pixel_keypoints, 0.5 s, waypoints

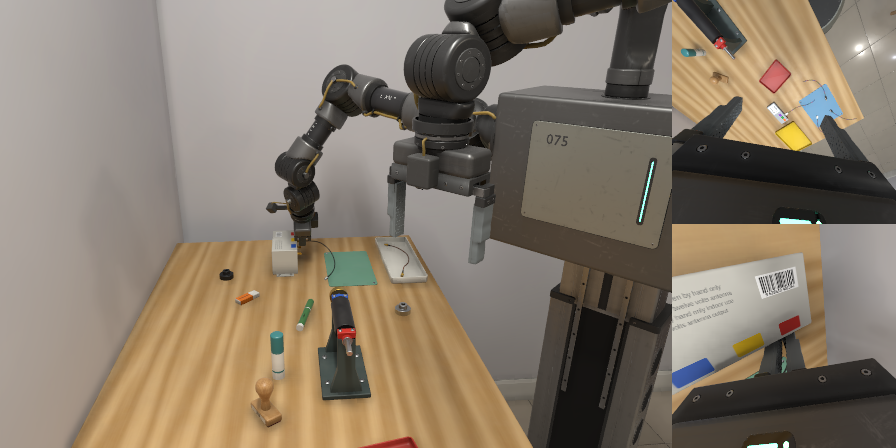R -100 47 1506, -4 60 80, -7 -80 60, 8. L 125 19 648, 0 93 36, 71 25 -66, 110. Base. Camera 635, 0 -93 -36

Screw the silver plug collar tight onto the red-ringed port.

R464462556466523503465520504 L604380501643542501558500501 B500500500
